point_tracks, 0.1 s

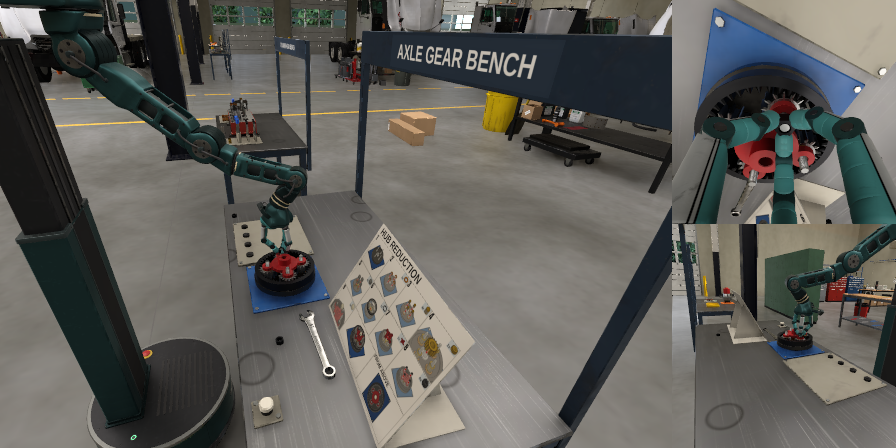R -178 79 1118, 3 88 48, 98 -13 18, 13, tips 0 -14 152, 13 8 151, -13 8 151. Base. Camera 708, 2 -87 -49
0: (275.5, 214.3, 1.061)
1: (274.8, 248.1, 1.116)
2: (284.9, 246.7, 1.121)
3: (0.000, -0.014, 0.152)
4: (0.013, 0.008, 0.151)
5: (-0.013, 0.008, 0.151)
base: (0.000, 0.000, 0.000)

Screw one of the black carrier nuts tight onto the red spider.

0: (276.1, 214.6, 1.062)
1: (277.6, 247.1, 1.123)
2: (283.4, 247.9, 1.117)
3: (0.000, 0.005, 0.141)
4: (-0.012, -0.005, 0.134)
5: (0.012, -0.004, 0.134)
